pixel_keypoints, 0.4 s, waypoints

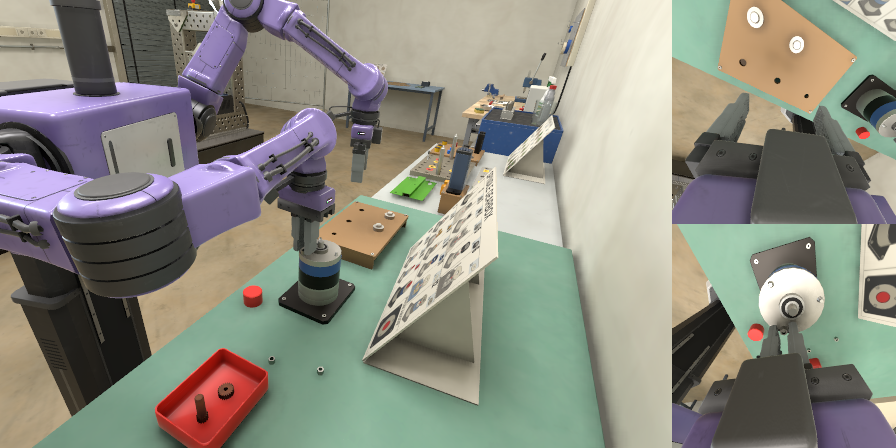R -60 40 670, -7 88 46, 86 29 -43, 15. L 61 -139 904, -7 88 46, -17 45 -88, 94. Base. Camera 488, 7 -88 -46

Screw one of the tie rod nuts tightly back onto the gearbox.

R470442499460530478477527520 L527350500 B500500500
